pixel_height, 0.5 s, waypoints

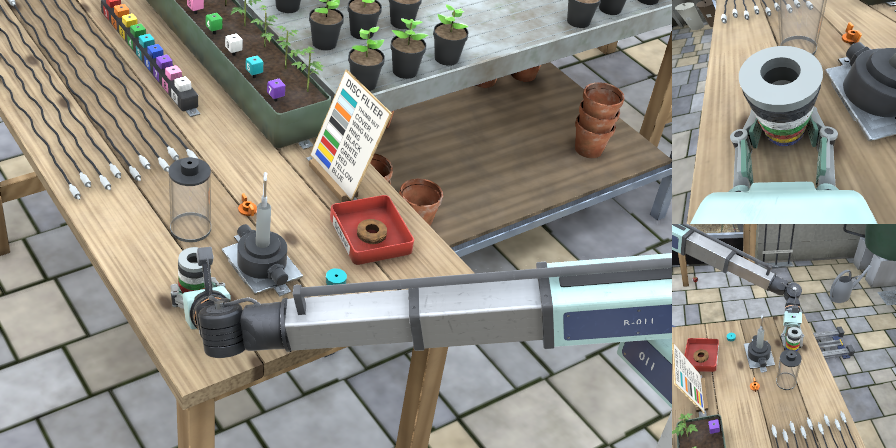R -146 1403 1381, -28 47 84, 95 0 31, 54. Base. Camera 1421, 5 67 75, 100 -7 0

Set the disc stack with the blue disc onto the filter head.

R205244118500501500490
